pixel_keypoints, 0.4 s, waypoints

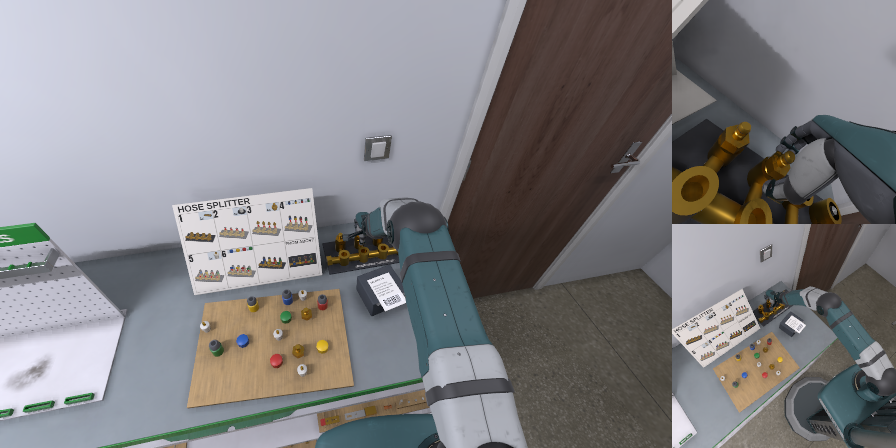R 87 40 1147, -2 60 80, -8 -80 60, 41, tips 15 19 125, 24 74 126, 6 75 126. Base. Camera 928, 0 -69 -73

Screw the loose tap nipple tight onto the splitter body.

R518485493518528491515511488t500499500i499502500m500501500 B500500500
